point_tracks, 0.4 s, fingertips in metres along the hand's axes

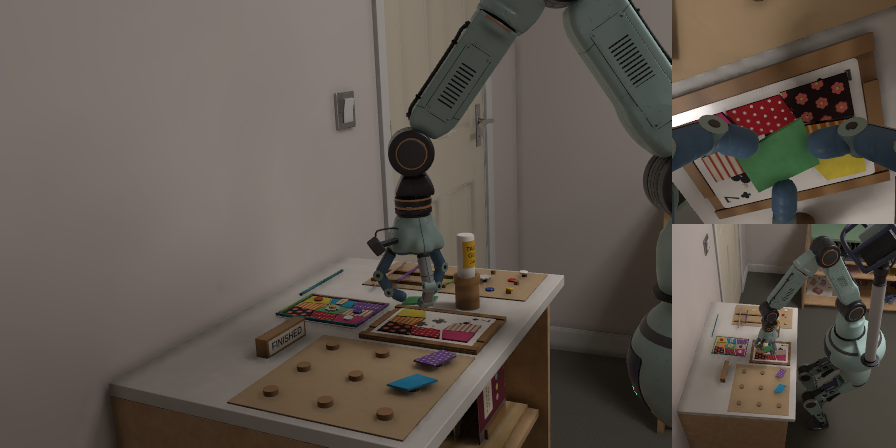R 136 129 1193, 7 97 22, -21 -20 96, 37, tips 0 -27 132, 23 13 132, -23 13 132. Base. Camera 1253, -7 -97 -22
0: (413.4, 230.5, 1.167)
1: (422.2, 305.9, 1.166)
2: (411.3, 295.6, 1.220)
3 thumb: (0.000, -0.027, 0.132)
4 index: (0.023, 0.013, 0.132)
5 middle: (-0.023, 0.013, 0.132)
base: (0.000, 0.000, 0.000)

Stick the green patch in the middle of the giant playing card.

0: (426.8, 249.7, 1.193)
1: (430.9, 322.3, 1.199)
2: (429.0, 313.6, 1.240)
3 thumb: (0.000, -0.025, 0.131)
4 index: (0.021, 0.012, 0.131)
5 middle: (-0.021, 0.011, 0.131)
